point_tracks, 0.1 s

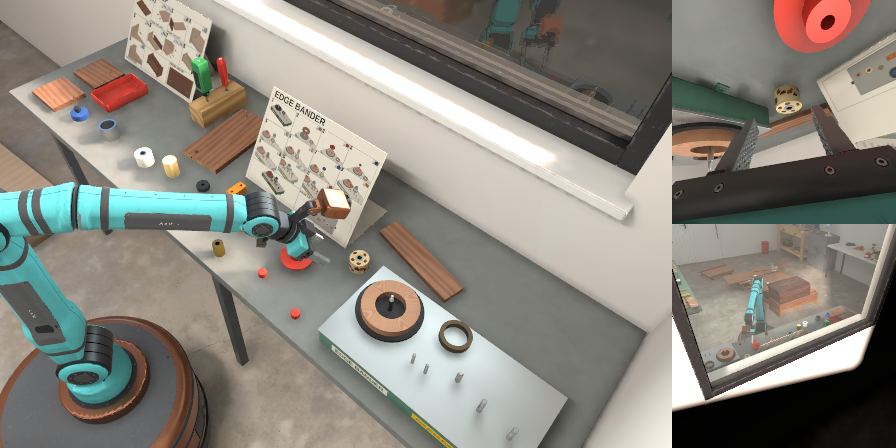R -39 65 1318, 59 39 71, -25 -75 61, 64. Base. Camera 1175, 2 -63 -77
0: (289.3, 230.9, 1.233)
1: (323.8, 261.6, 1.293)
2: (316.2, 235.9, 1.344)
base: (0.000, 0.000, 0.000)

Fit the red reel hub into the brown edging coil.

0: (267.1, 227.0, 1.257)
1: (302.4, 255.2, 1.322)
2: (293.1, 230.8, 1.372)
